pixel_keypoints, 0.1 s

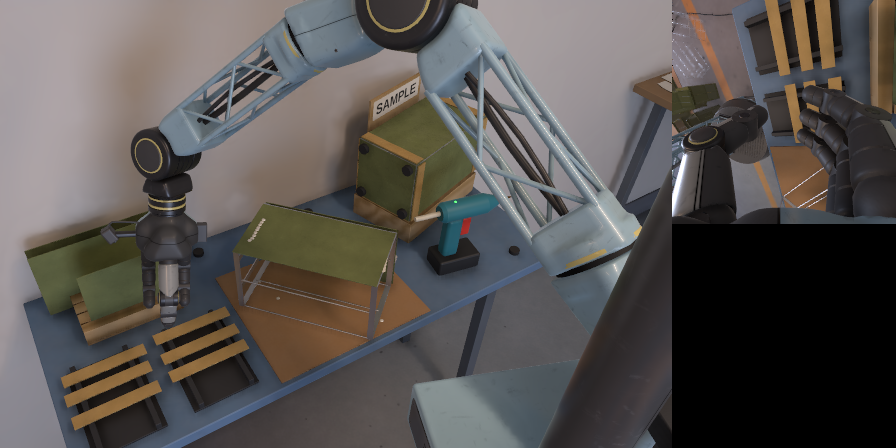R -294 140 1062, -10 92 37, -28 -39 88, 39, tips 0 -32 176, 30 29 178, 0 30 178, -30 29 178. Base. Camera 986, 3 -76 -65

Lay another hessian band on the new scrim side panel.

R296581483310678506306648497t500500500i500501500m500500500r500500501 B500500500
